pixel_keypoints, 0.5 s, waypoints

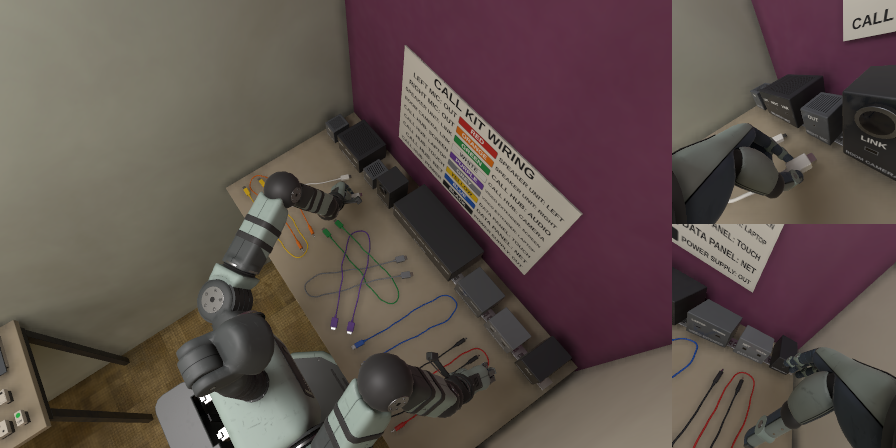R 335 374 1124, 4 22 98, 97 -24 1, 81, tips 13 -10 103, 18 89 104, 3 90 105, -11 90 102. L 57 -98 1527, 56 21 80, 27 87 -42, 5, tips 12 -26 104, 13 -50 105, 5 -38 53, -9 -36 47. Base. Camera 1411, -9 -42 -91

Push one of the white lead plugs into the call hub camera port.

R643726500611725500649710500t500500500 L518499450535507460533502457t503473488i505526487m500500500r500500501 B500500500
